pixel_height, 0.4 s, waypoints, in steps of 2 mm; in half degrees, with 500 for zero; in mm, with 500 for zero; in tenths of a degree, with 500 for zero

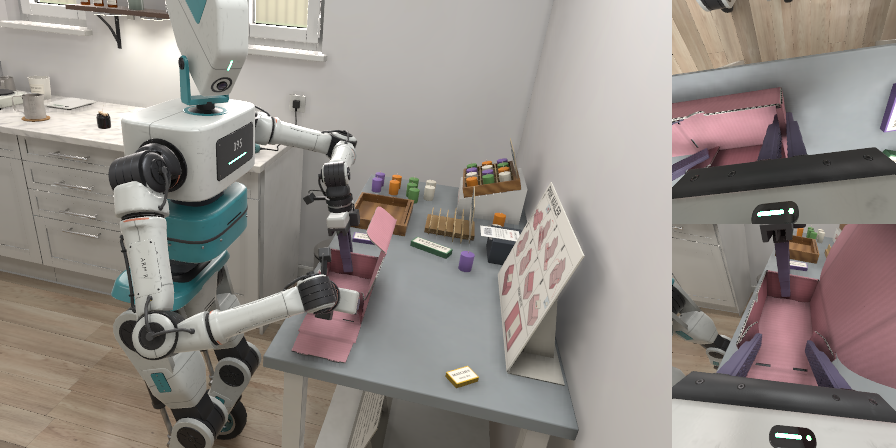R 51 662 989, 19 58 79, 97 -1 -23, 81. L 83 664 1164, 21 98 -5, 23 0 97, 9. Base. Camera 1554, 3 42 91, 100 -7 0

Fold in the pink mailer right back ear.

R335288475464500509450 L348265444500500500496 B500500500
